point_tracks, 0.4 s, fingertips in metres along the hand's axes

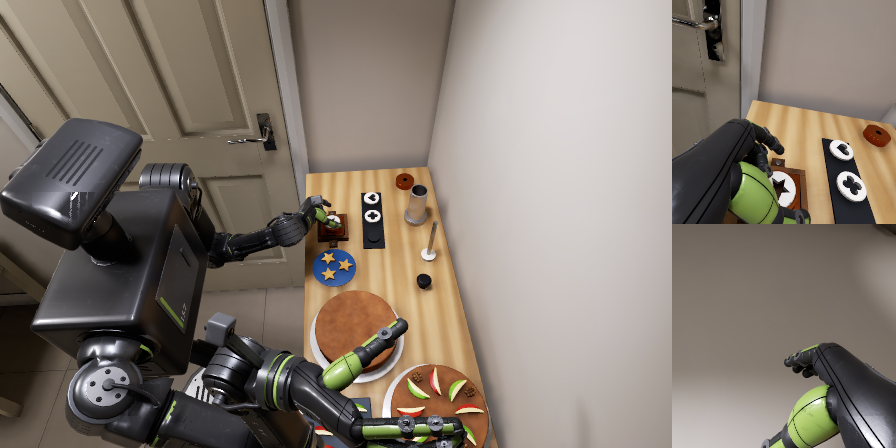R 86 151 413, 92 -39 4, 29 60 -75, 96, tips 15 -12 123, 21 106 124, 4 106 125, -13 107 122, -28 104 102. L -9 -28 1195, 71 20 68, 37 71 -60, 47, tips 15 -4 124, 15 -89 125, 6 -43 74, -10 -41 65, -22 -39 59. Base. Camera 992, -5 -62 -78
0: (310.4, 422.0, 0.408)
1: (397.2, 327.5, 0.456)
2: (448.6, 429.0, 0.369)
3 thumb: (0.015, -0.012, 0.123)
4 index: (0.021, 0.106, 0.124)
5 middle: (0.004, 0.106, 0.125)
6 ring: (-0.013, 0.107, 0.122)
7 little: (-0.028, 0.104, 0.102)
10: (300.2, 204.0, 1.114)
11: (336.0, 221.6, 1.175)
12: (327.6, 205.6, 1.215)
13 thumb: (0.015, -0.004, 0.124)
14 index: (0.015, -0.089, 0.125)
15 middle: (0.006, -0.043, 0.074)
16 ring: (-0.010, -0.041, 0.065)
17 little: (-0.022, -0.039, 0.059)
base: (0.000, 0.000, 0.000)

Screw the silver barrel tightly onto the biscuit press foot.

0: (311.1, 421.3, 0.409)
1: (397.8, 327.0, 0.457)
2: (449.3, 428.3, 0.370)
10: (328.1, 171.7, 1.090)
11: (352.8, 206.1, 1.145)
12: (353.1, 188.6, 1.186)
15 middle: (0.006, -0.044, 0.073)
17 little: (-0.021, -0.039, 0.059)
